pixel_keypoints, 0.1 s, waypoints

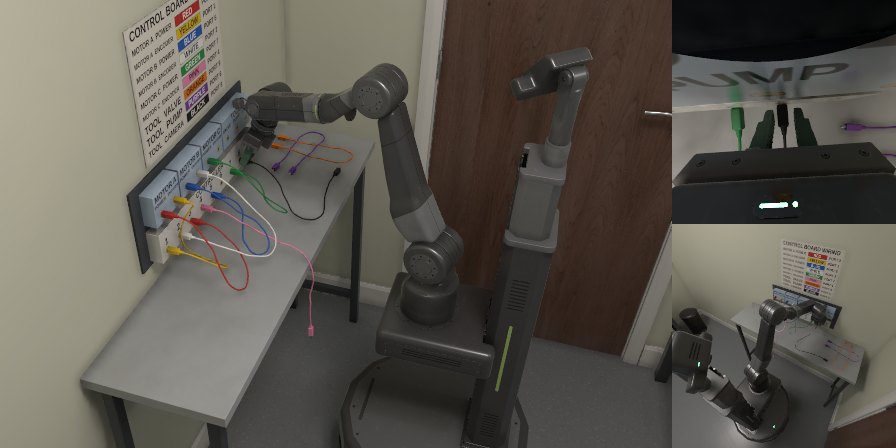R -253 -184 2007, -42 64 64, 30 -57 77, 25. Base. Camera 1177, 1 -80 -60

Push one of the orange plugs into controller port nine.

R428347494409399494416387494 B500500500
